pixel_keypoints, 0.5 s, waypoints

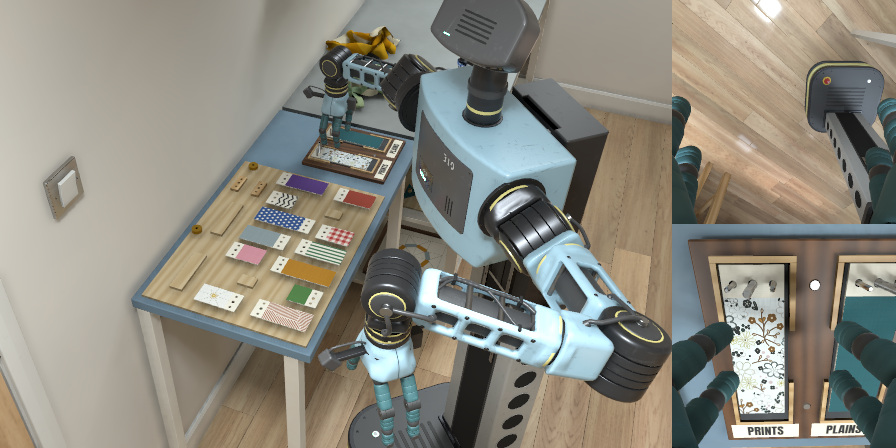R 0 -244 2079, -1 73 68, 35 -64 68, 62, tips 19 -39 131, 19 39 131, -19 39 131, -19 -39 131. L 63 237 1068, -1 74 67, -35 -63 69, 112, tips 19 66 131, 19 -66 131, -19 -66 131, -19 66 131. Base. Camera 1288, 2 -74 -67

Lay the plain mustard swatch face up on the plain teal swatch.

R479382415473456415486425421t500500500i500500500m500500500r500500500 L549671500527700500563811500 B500500500
